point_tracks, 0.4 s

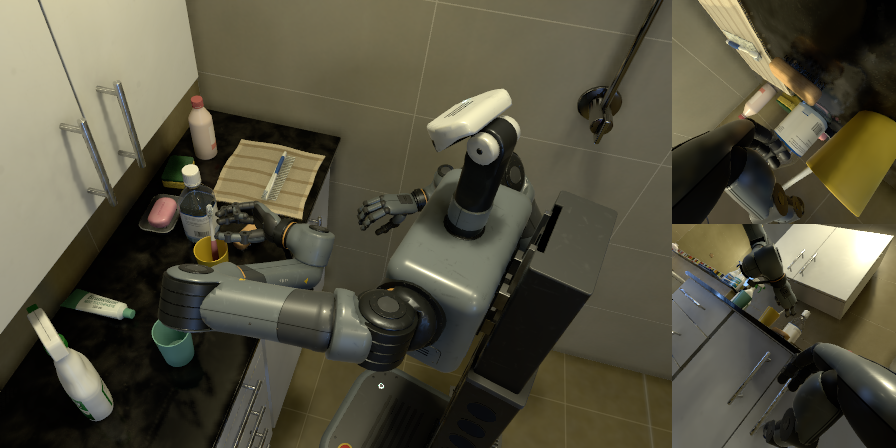R 100 9 1493, -68 59 42, -68 -31 -67, 49, tips 17 14 123, 27 79 125, 6 80 125, -16 80 121. L -249 5 1183, -99 6 -12, 13 59 -79, 48, tips 16 -14 124, 26 -78 125, 6 -79 124, -13 -40 67. Base. Camera 1893, 5 -65 -76
0: (403.0, 199.8, 1.442)
1: (378.9, 230.1, 1.516)
2: (363.1, 222.5, 1.469)
3: (0.017, 0.014, 0.123)
4: (0.027, 0.079, 0.125)
5: (0.006, 0.080, 0.125)
6: (-0.016, 0.080, 0.121)
10: (276.5, 222.2, 1.197)
11: (221.0, 234.9, 1.156)
12: (222.1, 216.5, 1.209)
13: (0.016, -0.014, 0.124)
14: (0.026, -0.078, 0.125)
15: (0.006, -0.079, 0.124)
16: (-0.013, -0.040, 0.067)
base: (0.000, 0.000, 0.000)

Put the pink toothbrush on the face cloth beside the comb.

0: (403.1, 199.8, 1.442)
1: (379.0, 230.1, 1.516)
2: (363.0, 222.5, 1.470)
3: (0.017, 0.014, 0.124)
4: (0.027, 0.080, 0.125)
6: (-0.016, 0.081, 0.121)
10: (268.5, 222.5, 1.195)
11: (212.9, 233.4, 1.159)
12: (214.1, 218.3, 1.203)
13: (0.016, -0.020, 0.124)
14: (0.026, -0.071, 0.125)
15: (0.006, -0.070, 0.124)
